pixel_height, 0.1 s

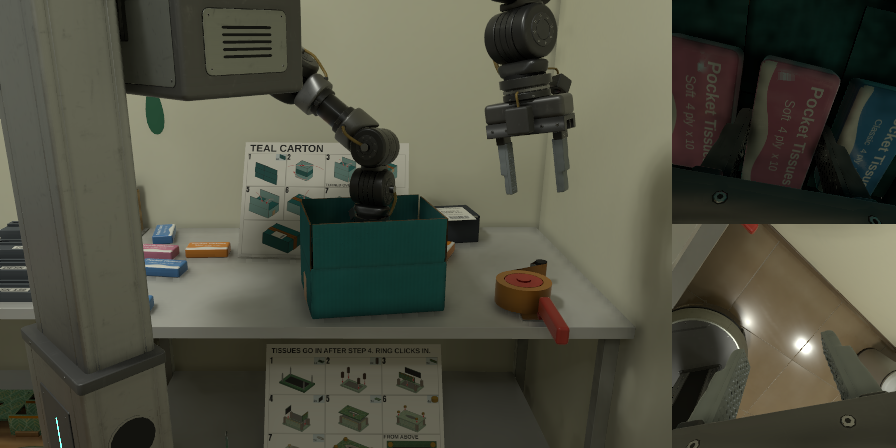R 285 200 831, 15 98 -11, 77 -19 -60, 63. L 68 485 1138, 0 100 0, 99 0 13, 52. Base. Camera 517, 0 30 96, 100 1 0

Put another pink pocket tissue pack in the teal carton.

R535183317 L370288023500500499515 B500500500
